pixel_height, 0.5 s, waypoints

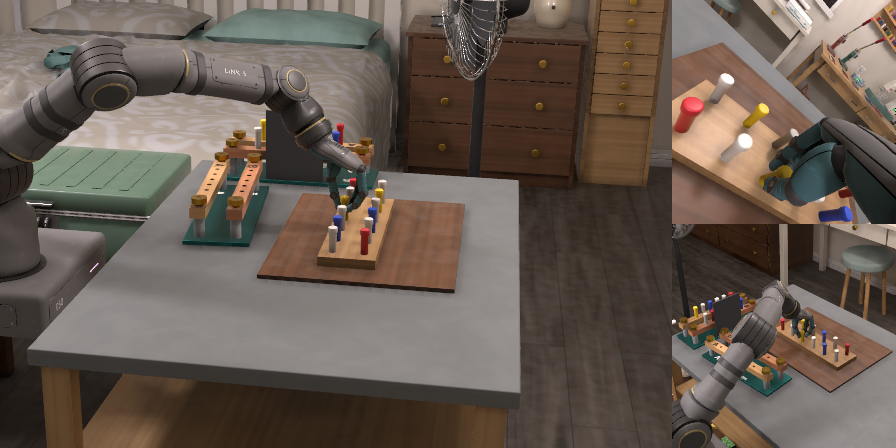R 29 609 1779, 0 100 1, 94 0 -34, 8, tips 13 27 104, 18 47 106, 4 49 105. Base. Camera 662, 1 34 94, 100 -2 0

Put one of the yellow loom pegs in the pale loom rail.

R345202053500500500492t501509497i499492497m500497500 B500500500
